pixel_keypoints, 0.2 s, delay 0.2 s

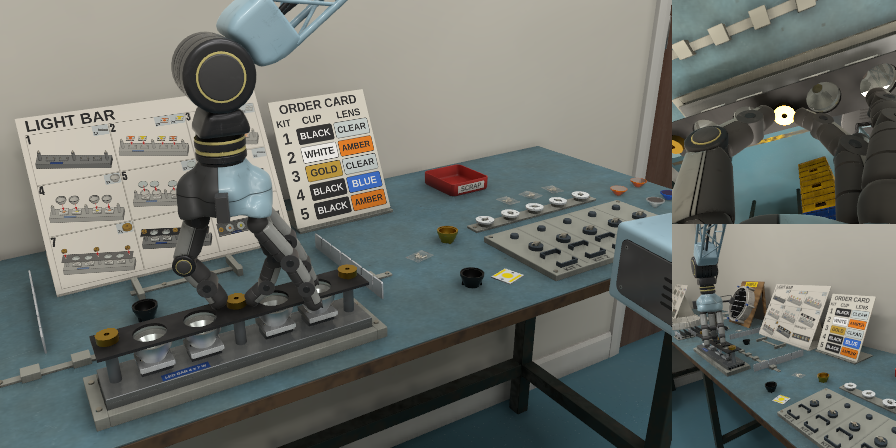R -129 86 839, 3 92 39, 99 -7 8, 20, tips 0 -23 175, 30 98 176, 0 21 178, -30 98 176. Base. Camera 1308, -4 -92 -39

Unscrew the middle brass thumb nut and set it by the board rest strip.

R389464501380596501416593500t500499500i500500500m500501499r500500500 B500500500
